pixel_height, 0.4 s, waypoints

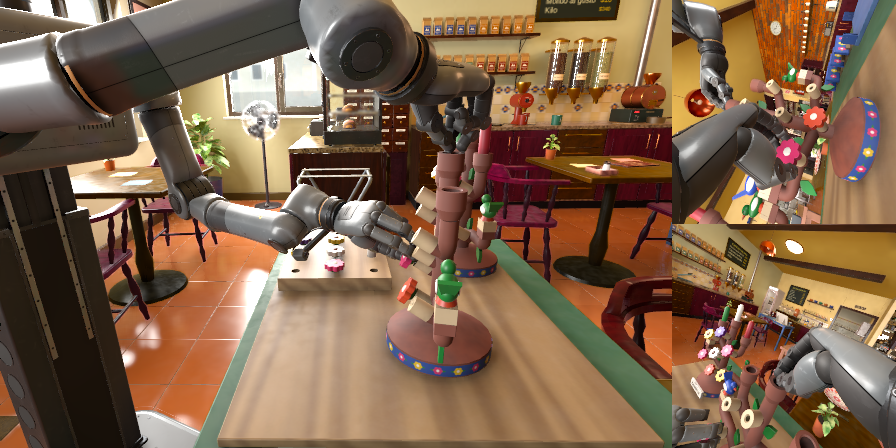R 144 52 484, 28 83 48, 80 -48 35, 0, tips 15 45 122, 24 52 125, 6 57 125, -13 41 61. L 113 240 568, 85 50 -17, -19 59 79, 29, tips 16 -22 123, 26 -70 125, 6 -64 124, -14 -43 57. Base. Camera 369, -1 31 95, 100 2 0

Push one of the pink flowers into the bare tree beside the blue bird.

R447154299500499504500t505527486i499482492m500480490r500501497 L404253126499500501486t505467488i498520493m500515494r500500500
